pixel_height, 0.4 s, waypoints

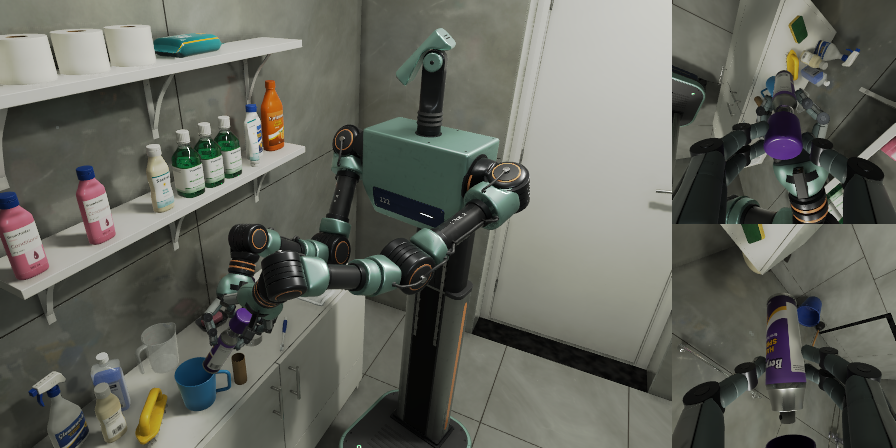R -242 709 788, -17 74 -65, 85 44 29, 34, tips 0 -26 144, 12 26 146, -12 26 146. L -193 631 770, -45 77 46, -85 -52 4, 33, tips 0 26 145, 12 -24 146, -12 -25 146. Camera 1135, 0 47 88, 100 0 0

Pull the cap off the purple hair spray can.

R224326440498505495485t500530487i500475491m500475492 L244320493507492492485t500469487i500524491m500524491
